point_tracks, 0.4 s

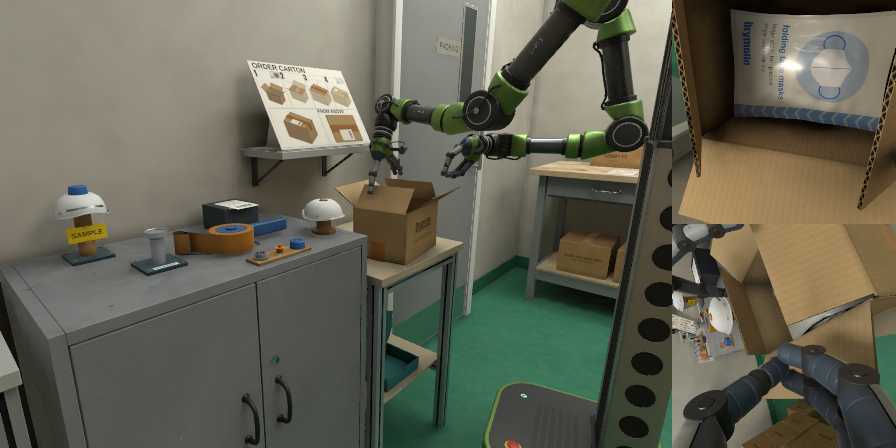R 358 -169 1320, -74 66 -12, 53 68 50, 0, tips 0 -5 146, 12 4 146, -12 4 147. L 162 -137 1345, 14 89 42, -59 42 -69, 126, tips 0 91 136, 12 -88 138, -12 -88 138. Base. Camera 436, -1 -97 -25
0: (471.5, 147.2, 1.334)
1: (444.2, 168.5, 1.315)
2: (446.7, 173.2, 1.325)
3: (0.000, -0.005, 0.146)
4: (0.012, 0.004, 0.146)
5: (-0.012, 0.004, 0.147)
10: (380.6, 146.2, 1.294)
11: (372.4, 189.6, 1.294)
12: (394.8, 174.1, 1.395)
13: (0.000, 0.091, 0.136)
14: (0.012, -0.088, 0.138)
15: (-0.012, -0.088, 0.138)
base: (0.000, 0.000, 0.000)

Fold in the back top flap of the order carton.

0: (498.5, 168.6, 1.252)
1: (463.9, 185.8, 1.247)
2: (463.8, 189.0, 1.264)
3: (0.000, -0.004, 0.145)
4: (0.012, 0.003, 0.146)
5: (-0.012, 0.003, 0.146)
10: (383.8, 160.6, 1.332)
11: (371.1, 200.5, 1.310)
12: (394.4, 192.9, 1.419)
13: (0.000, 0.096, 0.132)
14: (0.012, -0.095, 0.133)
15: (-0.012, -0.095, 0.133)
